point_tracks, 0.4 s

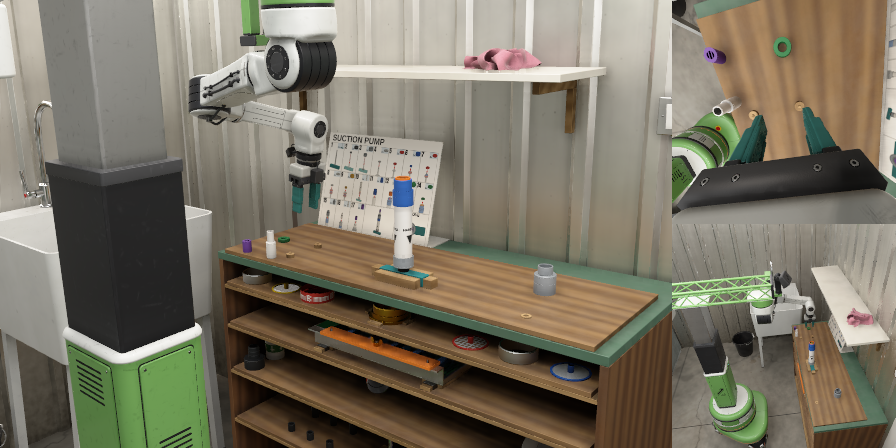R -85 -50 2010, -8 93 35, 69 -20 70, 52. Base. Camera 607, -3 -97 -26
0: (307.2, 163.1, 1.968)
1: (295.1, 207.2, 1.985)
2: (313.6, 202.4, 2.035)
base: (0.000, 0.000, 0.000)

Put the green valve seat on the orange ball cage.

0: (289.7, 175.6, 2.037)
1: (276.8, 217.2, 2.063)
2: (297.2, 212.8, 2.106)
